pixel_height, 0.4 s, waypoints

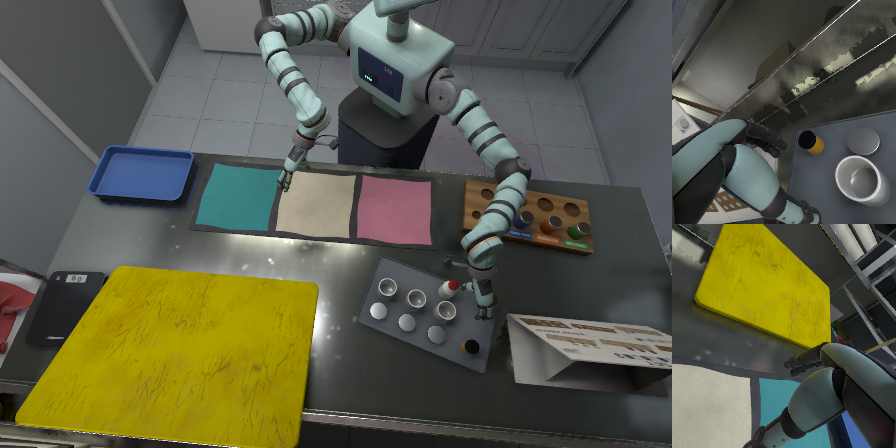R -105 861 572, 0 100 0, -68 0 -73, 81, tips 13 -10 103, 18 89 104, 3 90 105. L 375 911 215, 1 100 0, -36 0 93, 69, tips 12 2 105, 18 -80 105, 3 -80 105. Base. Camera 1055, 1 90 44, 100 -1 0

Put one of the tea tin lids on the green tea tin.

R296177194500500500500 L450324132500493500499t500500500i500500500m500501500 B500500500
